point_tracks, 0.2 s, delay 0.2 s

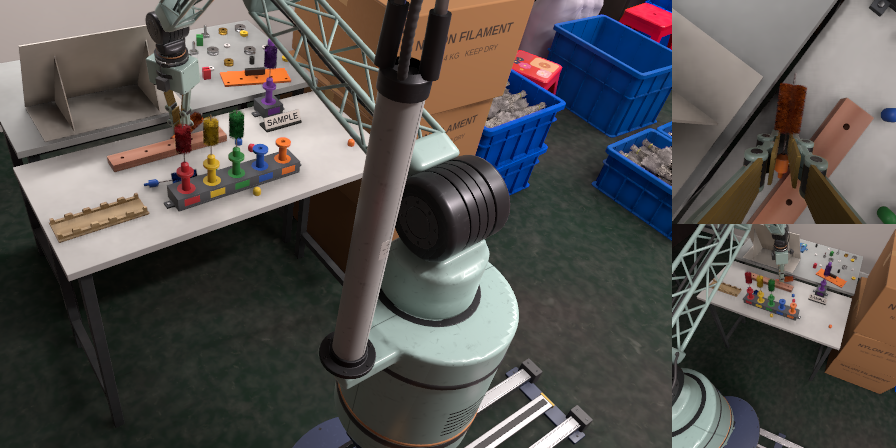R -464 -285 1847, -8 69 72, 89 37 -26, 14. Base. Camera 1858, 11 -74 -67
0: (175.8, 94.2, 1.761)
1: (175.4, 125.9, 1.852)
2: (184.9, 129.7, 1.843)
base: (0.000, 0.000, 0.000)

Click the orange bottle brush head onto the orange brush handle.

0: (175.8, 94.2, 1.761)
1: (177.4, 126.7, 1.850)
2: (183.0, 128.9, 1.845)
